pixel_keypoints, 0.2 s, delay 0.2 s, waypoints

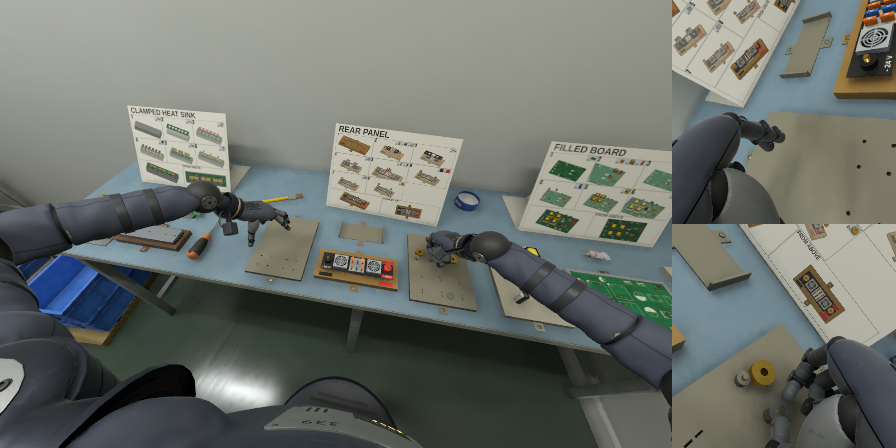R 303 104 700, 0 66 75, -17 -74 65, 7, tips 17 31 107, 18 61 108, 7 44 68, -10 40 60, -21 40 54. L -202 31 679, 0 65 76, -82 43 -37, 96, tips 15 12 123, 23 -106 124, 6 -106 125, -10 -40 66, -22 -39 59. Base. Camera 1427, 0 -66 -76

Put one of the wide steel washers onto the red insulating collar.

R610510493597550498594543490t500503498i501496498m500500497r500501498l500501498 L423472499t500500500i500500500m500501500r500500500l501500499 B500500500
